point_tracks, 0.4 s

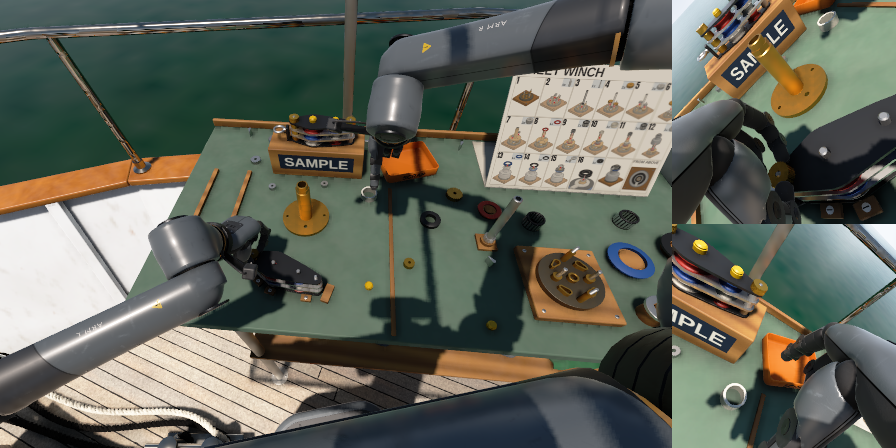R 93 -128 643, 0 59 81, 26 -78 57, 71, tips 17 -13 122, 29 105 124, 6 44 75, -13 40 67. L -171 66 632, -2 59 81, -26 78 -58, 8, tips 16 -28 108, 25 -62 109, 6 -44 70, -13 -40 62. Base. Head -10 54. Camera 609, 0 -59 -81
0: (386.0, 112.9, 0.547)
1: (374.7, 177.6, 0.618)
2: (382.1, 149.1, 0.669)
3: (0.017, -0.013, 0.122)
4: (0.029, 0.105, 0.124)
5: (0.006, 0.044, 0.075)
6: (-0.013, 0.040, 0.067)
10: (239.8, 220.4, 0.535)
11: (250.5, 260.5, 0.624)
12: (256.0, 249.3, 0.640)
13: (0.016, -0.028, 0.108)
14: (0.025, -0.062, 0.109)
15: (0.006, -0.044, 0.070)
16: (-0.013, -0.040, 0.062)
base: (0.000, 0.000, 0.000)
head: (-0.173, 0.942)

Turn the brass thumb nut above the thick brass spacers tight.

0: (385.8, 112.6, 0.548)
1: (374.5, 177.2, 0.619)
2: (381.9, 148.8, 0.670)
5: (0.006, 0.044, 0.076)
10: (239.3, 219.1, 0.537)
11: (248.0, 256.0, 0.630)
12: (257.2, 252.0, 0.636)
13: (0.020, -0.043, 0.102)
14: (0.024, -0.049, 0.102)
15: (0.006, -0.044, 0.065)
16: (-0.013, -0.041, 0.058)
